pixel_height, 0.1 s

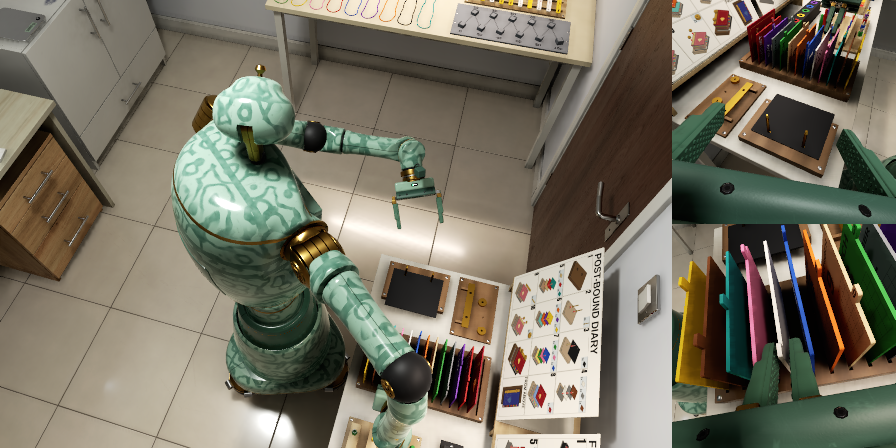R 147 1413 363, 20 67 71, 96 1 -28, 12. L 221 1321 795, 13 45 -88, -98 18 -5, 110. Base. Camera 1521, -1 86 51, 100 2 0

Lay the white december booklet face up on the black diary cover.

R400380104500500500500 L419221200 B500500500
